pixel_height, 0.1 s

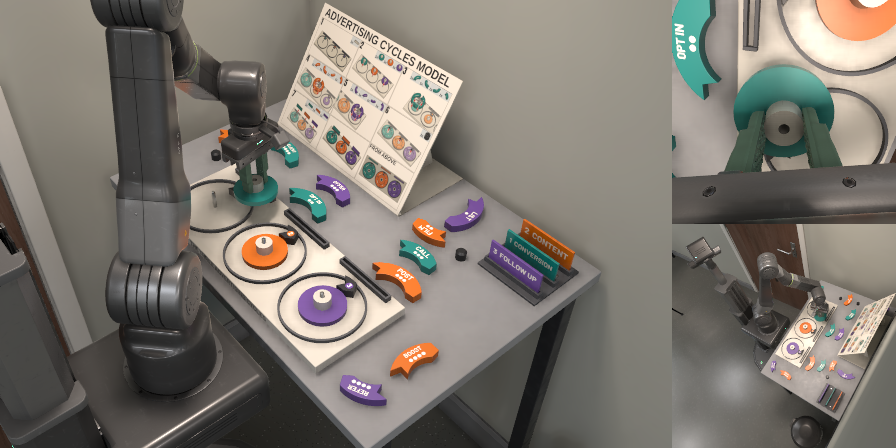R -162 941 1135, 1 100 0, -63 0 -78, 30. Base. Camera 1040, 0 68 73, 100 0 0

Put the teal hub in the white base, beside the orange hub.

R228178099500500501491 B500500500
